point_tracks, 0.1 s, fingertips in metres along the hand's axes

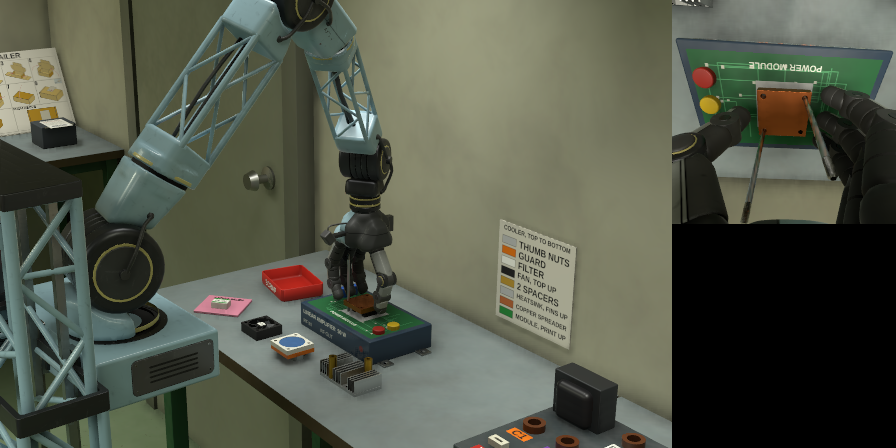R 57 137 2136, 1 95 32, -57 -26 78, 75, tips 0 -51 176, 30 48 178, 0 48 178, -30 48 178. Camera 896, 0 -95 -32
0: (364.0, 235.2, 2.098)
1: (378.2, 300.2, 2.099)
2: (349.9, 285.3, 2.173)
3 thumb: (0.000, -0.051, 0.176)
4 index: (0.030, 0.048, 0.178)
5 middle: (0.000, 0.048, 0.178)
6 ring: (-0.030, 0.048, 0.178)

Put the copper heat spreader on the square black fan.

0: (363.8, 239.3, 2.100)
1: (376.0, 303.0, 2.106)
2: (352.0, 290.4, 2.169)
3 thumb: (0.000, -0.043, 0.176)
4 index: (0.030, 0.039, 0.178)
5 middle: (0.000, 0.039, 0.178)
6 ring: (-0.030, 0.039, 0.178)
